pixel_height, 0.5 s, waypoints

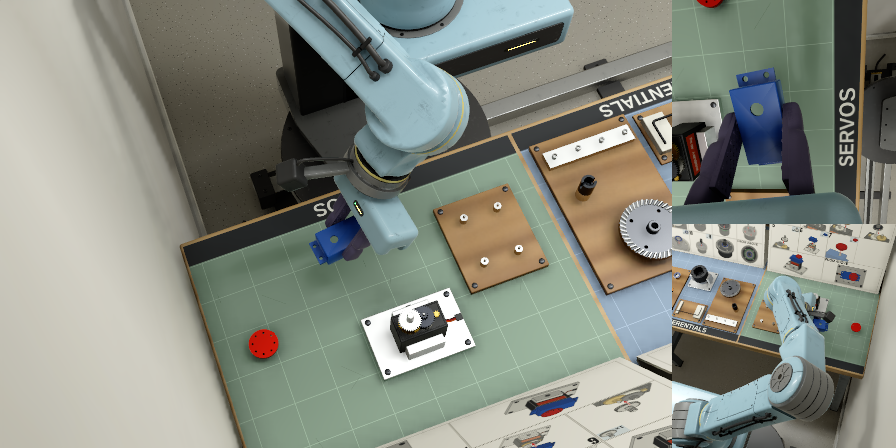R -29 876 402, -42 88 -21, -45 0 89, 31. Camera 965, -3 91 42, 100 4 0

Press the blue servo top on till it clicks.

R403274117499512501469
